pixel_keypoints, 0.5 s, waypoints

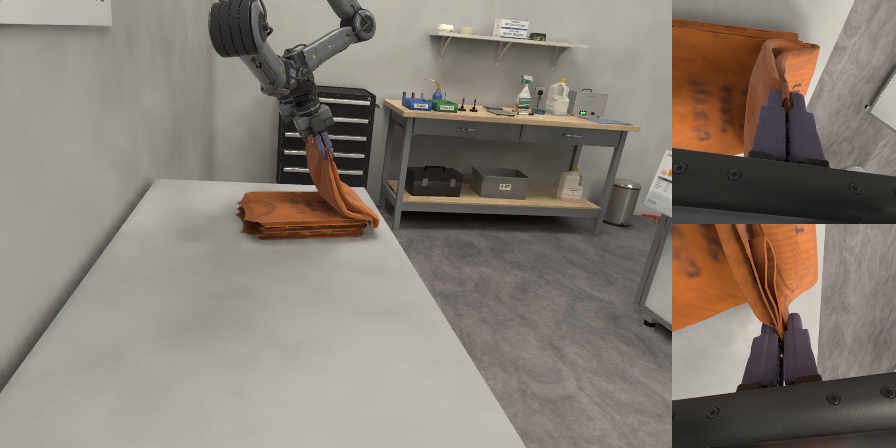R -24 -193 1388, 36 82 44, 89 -44 11, 9. L -88 -272 1588, 35 83 44, 89 -44 11, 7. Base. Camera 1344, 8 -93 -35

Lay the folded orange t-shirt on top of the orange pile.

R417410506444461507449453505 L407383504435421504430427506 B500500500
